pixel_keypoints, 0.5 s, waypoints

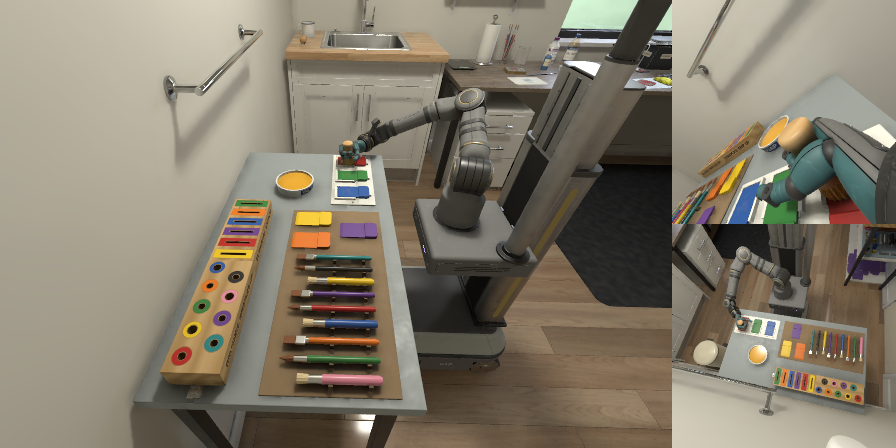R 32 -219 1042, -15 70 -70, -98 -1 21, 6, tips 13 5 105, 15 27 67, 4 21 60. Base. Camera 577, 1 -75 -66

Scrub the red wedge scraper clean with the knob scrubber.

R513367526511393529507394527t500500500i500500499m500501500 B500500500
